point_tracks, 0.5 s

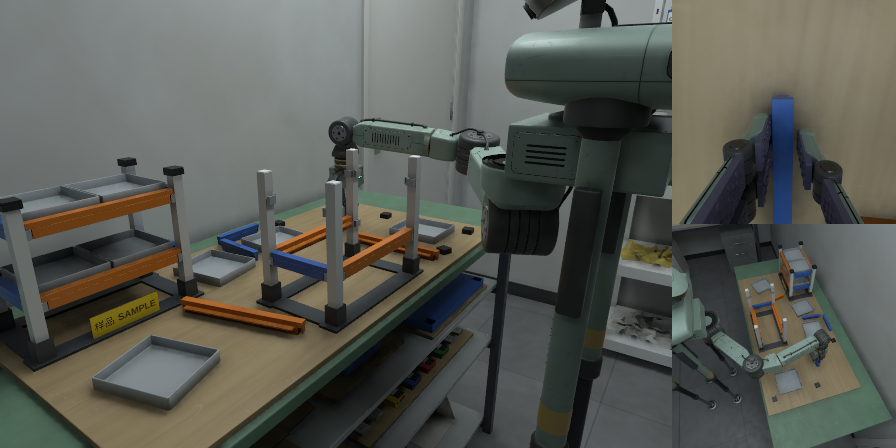R 36 -25 1401, 6 92 38, 86 15 -49, 20. Base. Camera 461, -1 -95 -31
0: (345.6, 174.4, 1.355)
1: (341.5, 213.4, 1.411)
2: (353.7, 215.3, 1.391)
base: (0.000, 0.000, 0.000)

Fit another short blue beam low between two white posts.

0: (345.6, 174.4, 1.355)
1: (343.3, 213.6, 1.408)
2: (351.8, 215.0, 1.394)
